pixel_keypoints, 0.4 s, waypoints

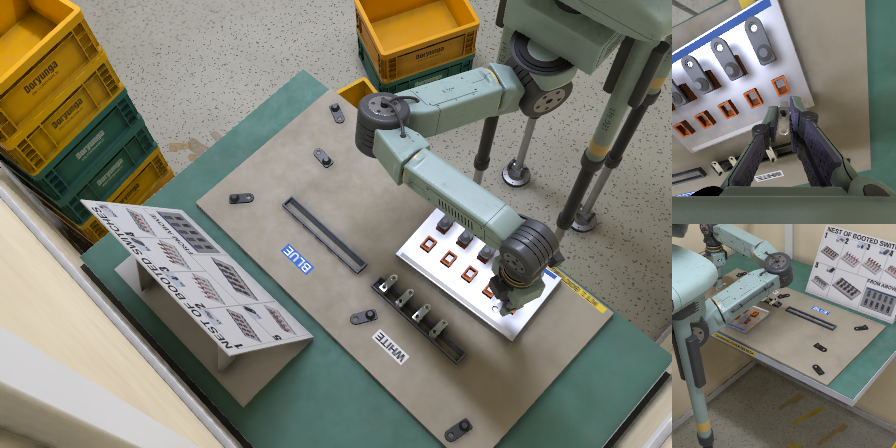R 322 143 1327, 9 43 90, 42 80 -42, 14. Base. Camera 1376, -8 -43 -90

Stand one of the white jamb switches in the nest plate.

R685571504670599502681614505
